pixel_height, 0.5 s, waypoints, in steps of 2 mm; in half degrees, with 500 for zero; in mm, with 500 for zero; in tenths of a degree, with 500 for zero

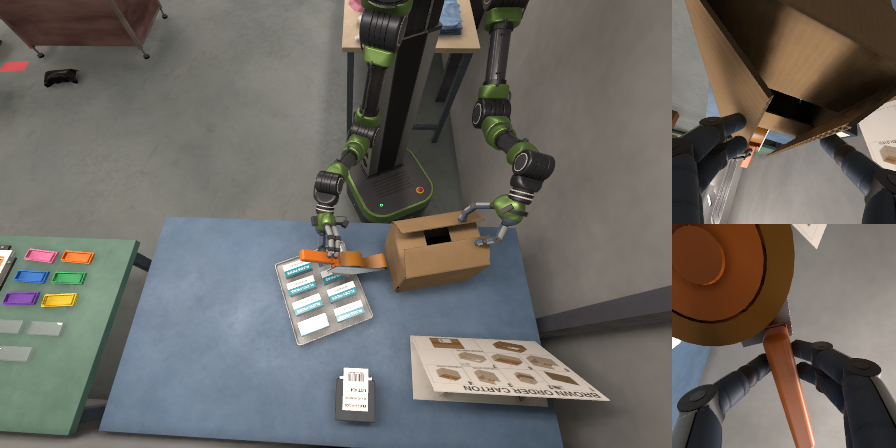R -42 899 310, 15 -2 -99, 46 -88 8, 16, tips 0 -18 145, 12 14 146, -12 17 146. L 388 852 372, -67 70 -22, 41 10 -91, 67, tips 0 42 145, 12 -42 146, -12 -41 146. Base. Camera 1910, -2 91 42, 100 3 0

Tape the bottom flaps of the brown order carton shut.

R332251506500501498485t500522490i500488496m500481492 L464235503500501500499t500501500i500501500m500500501 B500500500
